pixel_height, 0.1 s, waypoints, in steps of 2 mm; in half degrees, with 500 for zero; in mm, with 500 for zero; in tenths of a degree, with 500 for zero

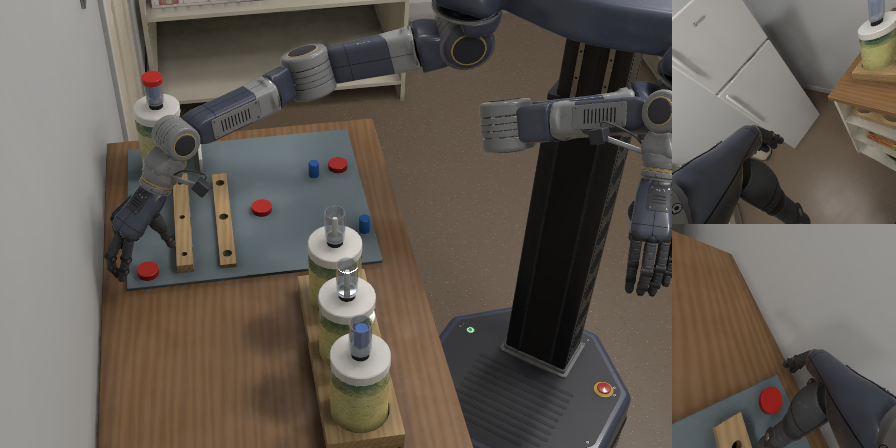R -355 1248 1277, 0 100 0, -71 0 -71, 96, tips 15 -12 123, 23 105 125, 6 104 125, -10 40 66, -21 39 60. L 467 1074 1091, 0 100 0, 22 0 98, 96, tips 15 12 123, 21 -106 124, 4 -106 125, -13 -107 122, -28 -104 102. Base. Camera 2158, 0 67 74, 100 0 0

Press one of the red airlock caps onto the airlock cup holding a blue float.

R144257455500500500498t500505501i501496501m500492500r500500500l500500500 L634260542499501500500 B500500500
